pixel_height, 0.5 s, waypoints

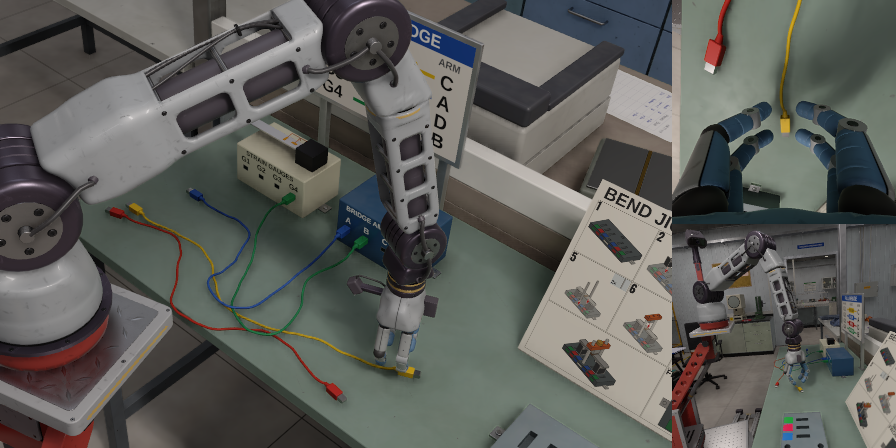R 168 1093 987, 1 100 0, 29 0 96, 26, tips 19 -21 146, 18 21 146, -18 21 146, -18 -21 146. Base. Camera 1141, 4 64 77, 100 -6 0

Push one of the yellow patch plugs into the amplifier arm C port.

R393363016500500500491t500505500i500496500m500495500r500504500 B500500500
